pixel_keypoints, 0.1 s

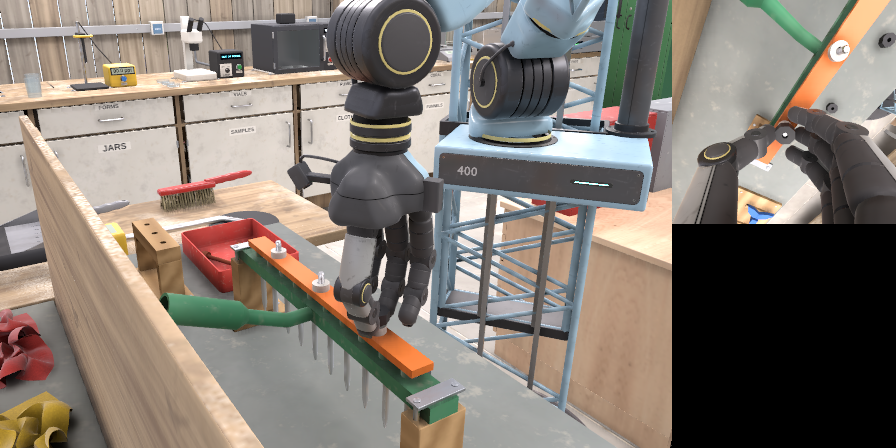R 45 90 650, 1 93 36, 49 -31 81, 22, tips 0 -22 176, 30 13 176, 0 23 179, -30 14 176. Camera 495, -1 -93 -36

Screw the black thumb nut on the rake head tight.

R543465501535629510546614491t500511496i500500500m500488496r500500500
